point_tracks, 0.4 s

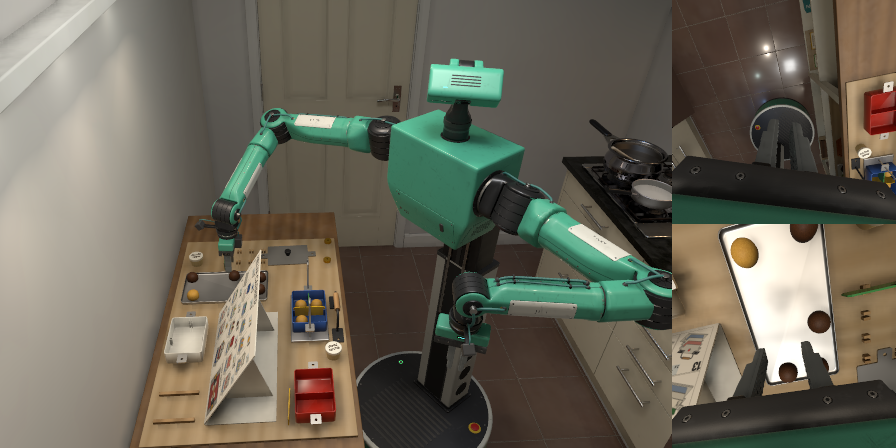R -357 133 1850, -6 82 57, -3 -57 82, 40. L 270 314 1244, -2 82 58, -95 -20 24, 14. Base. Camera 1308, 2 -82 -57
0: (226.5, 233.6, 1.782)
1: (227.3, 268.4, 1.825)
2: (229.6, 257.0, 1.875)
10: (463.0, 324.4, 1.175)
11: (447.2, 360.3, 1.248)
12: (462.4, 364.1, 1.240)
base: (0.000, 0.000, 0.000)

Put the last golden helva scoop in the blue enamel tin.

0: (194.0, 241.9, 1.753)
1: (193.8, 276.7, 1.797)
2: (197.2, 264.9, 1.846)
10: (463.1, 324.6, 1.175)
11: (447.3, 360.4, 1.248)
12: (462.5, 364.3, 1.240)
